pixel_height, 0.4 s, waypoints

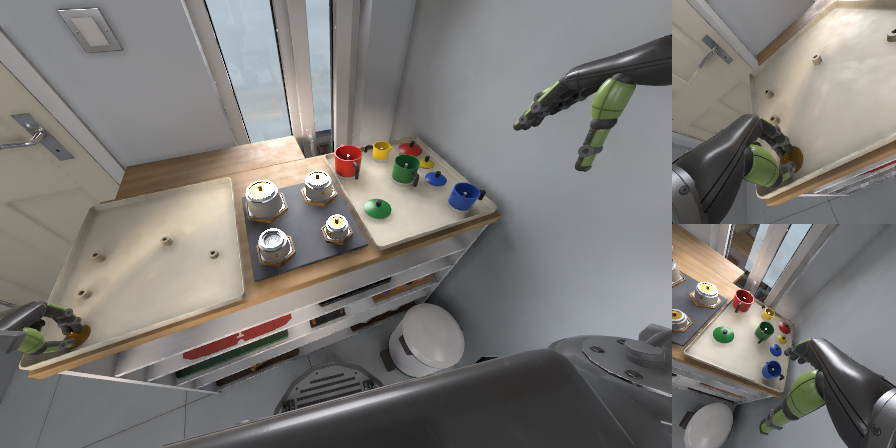R 335 186 322, 0 100 0, -20 0 98, 96, tips 15 -12 123, 21 106 124, 4 106 125, -13 107 122, -28 104 102. L -522 475 112, 1 100 2, 40 2 -91, 12, tips 15 -33 124, 24 -59 125, 6 -60 125, -10 -40 66, -21 -39 59. Base. Camera 500, 0 77 64, 100 0 0

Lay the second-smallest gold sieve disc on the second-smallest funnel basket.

R550140314 L067334025500500500489t500496500i500508500m500506500r500500500l500500499 B500500500
